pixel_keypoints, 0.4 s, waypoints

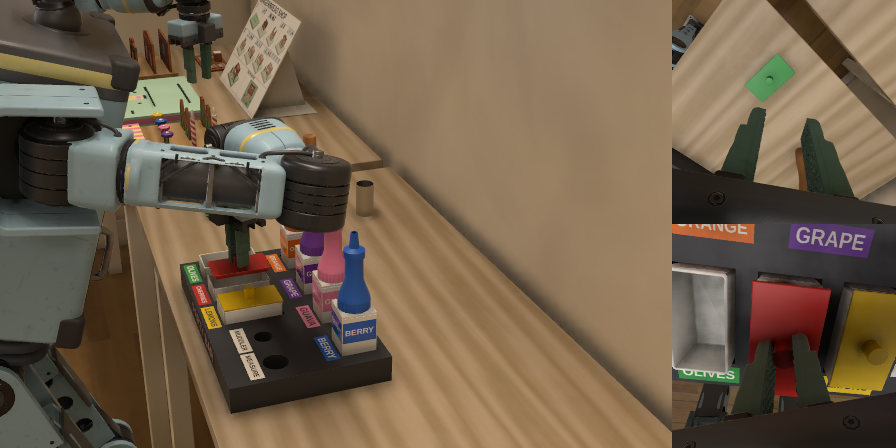R -167 57 1563, 1 90 43, 62 33 -71, 16. L -289 -314 1912, 1 90 43, 65 -34 69, 31. Base. Camera 829, -1 -90 -43

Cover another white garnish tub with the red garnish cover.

R399461503397550501407560503 L359192500 B500500500
